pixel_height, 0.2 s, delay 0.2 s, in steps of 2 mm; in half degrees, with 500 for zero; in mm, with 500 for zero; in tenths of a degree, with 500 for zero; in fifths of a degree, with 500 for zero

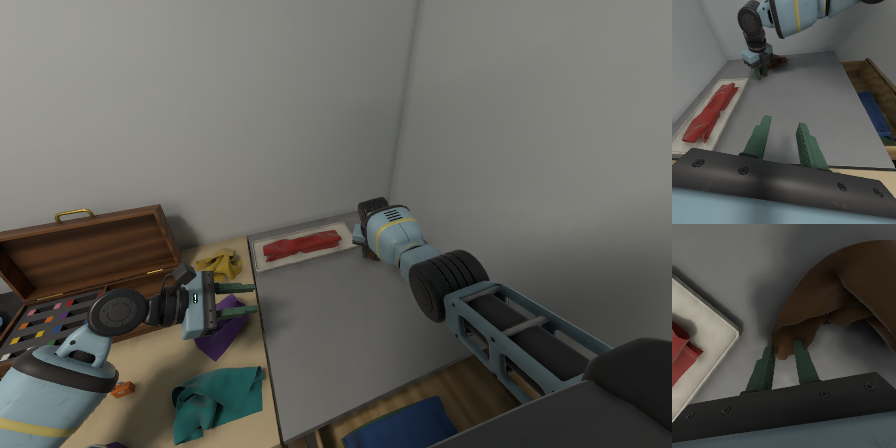R 115 584 601, 6 98 21, 96 0 -29, 27. L -180 442 324, 78 45 44, 32 32 -89, 36. Base. Head -17 37. Camera 1420, 0 60 80, 100 0 0

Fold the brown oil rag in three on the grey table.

R371255416499500500494 L249297489 B500500500
